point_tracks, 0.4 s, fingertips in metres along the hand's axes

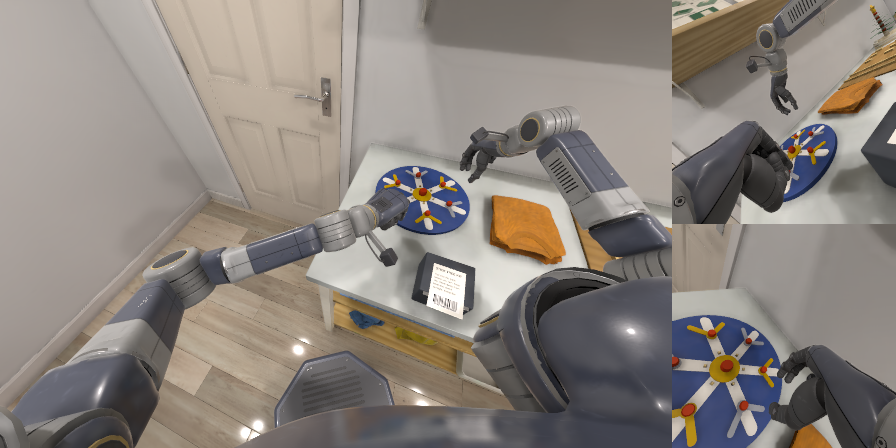R 394 -153 664, 0 60 80, 4 -80 60, 36, tips 15 21 125, 24 72 125, 6 72 125, -10 40 66, -22 39 60. L 167 -17 589, 41 23 88, -64 76 11, 0, tips 21 -44 80, 18 -48 124, 6 -43 74, -10 -40 66, -22 -38 60. Base. Head -12 53. Camera 585, 0 -60 -80
0: (490.5, 134.3, 0.568)
1: (471.0, 177.9, 0.647)
2: (465.0, 165.4, 0.681)
3 thumb: (0.015, 0.021, 0.125)
4 index: (0.024, 0.072, 0.125)
5 middle: (0.006, 0.072, 0.125)
6 ring: (-0.010, 0.040, 0.066)
7 little: (-0.022, 0.039, 0.060)
10: (389.4, 202.4, 0.483)
11: (396.0, 219.3, 0.590)
12: (401.1, 213.5, 0.588)
13 thumb: (0.021, -0.044, 0.080)
14 index: (0.018, -0.048, 0.124)
15 middle: (0.006, -0.043, 0.074)
16 ring: (-0.010, -0.040, 0.066)
17 little: (-0.022, -0.038, 0.060)
base: (0.000, 0.000, 0.000)
head: (-0.210, 0.926)

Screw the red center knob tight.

done
